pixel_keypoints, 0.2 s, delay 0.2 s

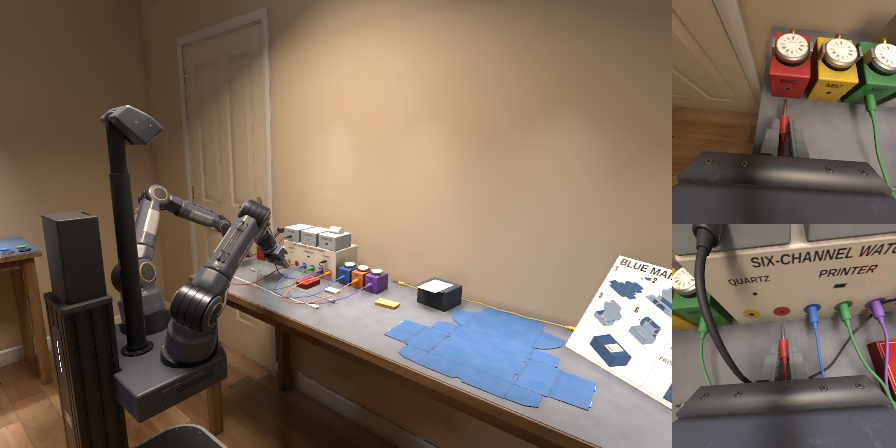R -227 182 1692, 41 66 63, 76 13 -63, 12. L -429 147 1862, 40 66 64, 77 13 -62, 12. Base. Camera 560, 1 -98 -20

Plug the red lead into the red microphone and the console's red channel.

R438533508450558505453559510 L401519507416542509414541504
